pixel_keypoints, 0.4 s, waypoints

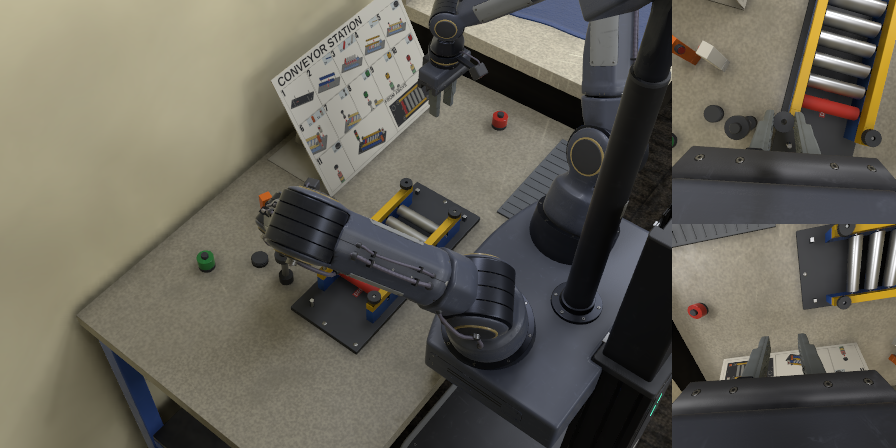R 219 -247 1788, 3 63 77, -69 58 -44, 34. L -40 50 1674, 24 28 93, 87 37 -33, 24. Base. Camera 1447, -3 -63 -77

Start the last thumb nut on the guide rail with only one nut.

R607254500612311500595331500 L468520502491549503483542499 B500500500
